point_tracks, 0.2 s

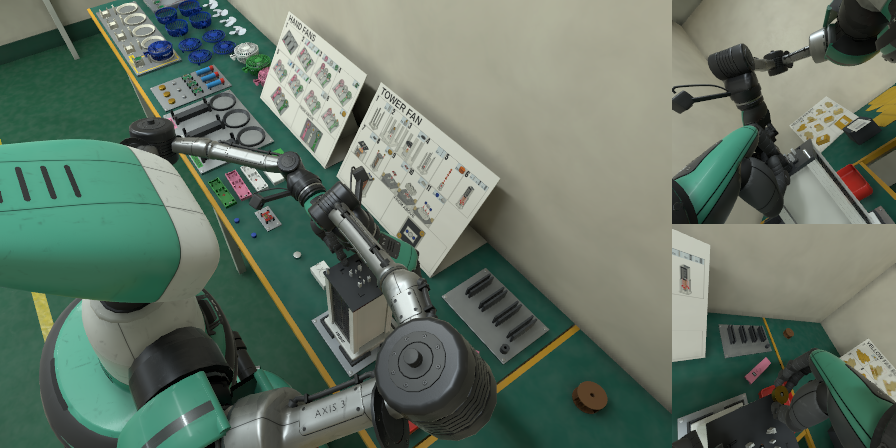R 106 101 852, 3 62 79, 97 19 -18, 19, tips 14 27 124, 24 61 126, 5 61 126, -10 43 56, -22 42 51. L 16 69 892, 42 89 18, -35 -3 94, 0, tips 21 -44 80, 17 -50 125, 6 -43 75, -10 -40 66, -22 -39 60. Base. Camera 985, -4 -61 -79
0: (397.9, 239.6, 0.757)
1: (382.4, 275.6, 0.855)
2: (403.0, 279.9, 0.848)
3: (0.014, 0.027, 0.124)
4: (0.024, 0.061, 0.126)
5: (0.005, 0.061, 0.126)
6: (-0.010, 0.043, 0.056)
7: (-0.022, 0.042, 0.051)
10: (316.6, 203.1, 0.870)
11: (341.4, 258.2, 0.901)
12: (345.1, 259.2, 0.882)
13: (0.021, -0.044, 0.080)
14: (0.017, -0.050, 0.125)
15: (0.006, -0.043, 0.075)
16: (-0.010, -0.040, 0.066)
17: (-0.022, -0.039, 0.060)
base: (0.000, 0.000, 0.000)

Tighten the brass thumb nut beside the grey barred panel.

0: (399.3, 239.0, 0.757)
1: (382.3, 279.1, 0.850)
2: (405.6, 275.9, 0.853)
3: (0.014, 0.024, 0.124)
4: (0.024, 0.065, 0.126)
5: (0.005, 0.065, 0.126)
6: (-0.011, 0.043, 0.056)
10: (318.1, 205.9, 0.873)
11: (342.6, 260.6, 0.905)
12: (346.4, 261.7, 0.886)
13: (0.022, -0.044, 0.080)
14: (0.016, -0.053, 0.125)
16: (-0.010, -0.040, 0.067)
